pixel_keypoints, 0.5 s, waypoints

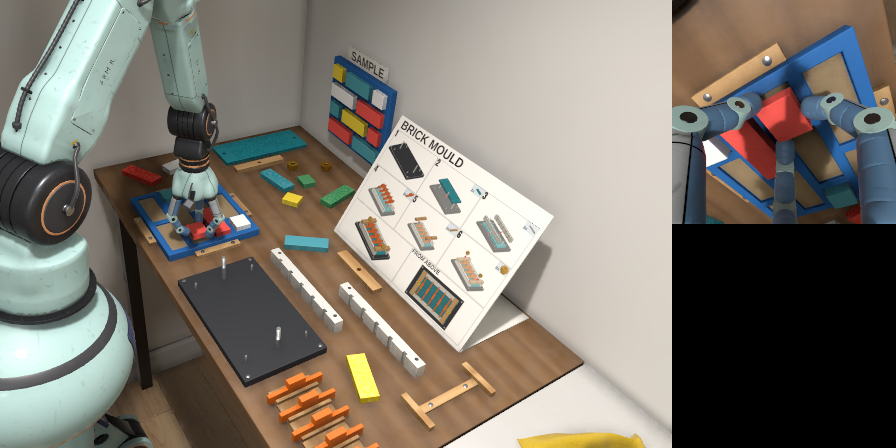R -294 6 1320, -9 81 58, -89 -33 32, 40, tips 0 -29 147, 21 12 145, -26 16 147. Base. Camera 844, 9 -81 -58

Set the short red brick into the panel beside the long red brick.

R360437506371513508354503504t500504500i499500500m503496499 B500500500
